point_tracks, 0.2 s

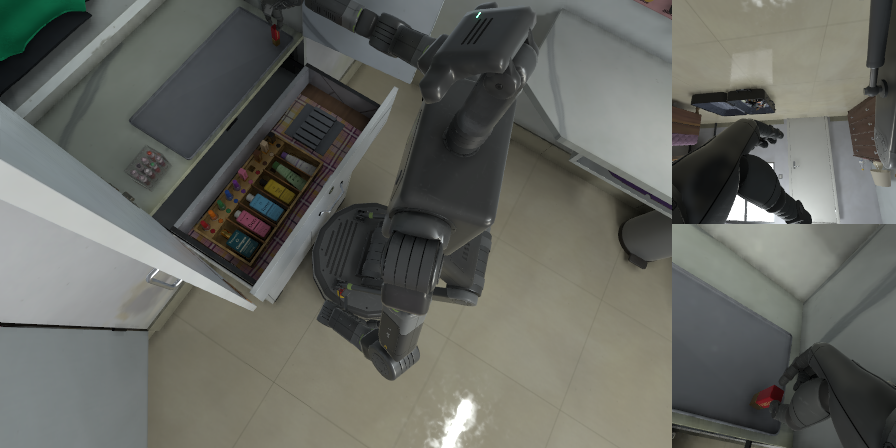R -212 -684 1249, -7 29 96, -73 -67 15, 12, tips 15 27 125, 15 65 126, 6 44 74, -10 41 66, -21 39 60. L 193 349 1164, 96 -1 -28, -19 -77 -61, 96, tips 15 12 123, 21 -106 124, 4 -106 125, -13 -107 122, -28 -104 102. Base. Camera 1815, 7 -29 -95
0: (269.6, -8.5, 1.135)
1: (276.4, 25.6, 1.247)
2: (269.7, 20.1, 1.252)
3: (0.015, 0.027, 0.125)
4: (0.015, 0.065, 0.126)
5: (0.006, 0.044, 0.074)
6: (-0.010, 0.041, 0.066)
7: (-0.021, 0.039, 0.060)
10: (358.7, 330.2, 1.197)
11: (394.0, 321.8, 1.128)
12: (397.1, 343.1, 1.200)
13: (0.015, 0.012, 0.123)
14: (0.021, -0.106, 0.124)
15: (0.004, -0.106, 0.125)
16: (-0.013, -0.107, 0.122)
17: (-0.028, -0.104, 0.102)
base: (0.000, 0.000, 0.000)

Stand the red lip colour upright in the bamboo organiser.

0: (270.2, -4.3, 1.149)
1: (276.1, 28.5, 1.261)
2: (271.1, 24.2, 1.265)
3: (0.015, 0.032, 0.125)
4: (0.016, 0.058, 0.126)
10: (358.7, 330.2, 1.197)
11: (393.9, 321.8, 1.128)
12: (397.1, 343.0, 1.200)
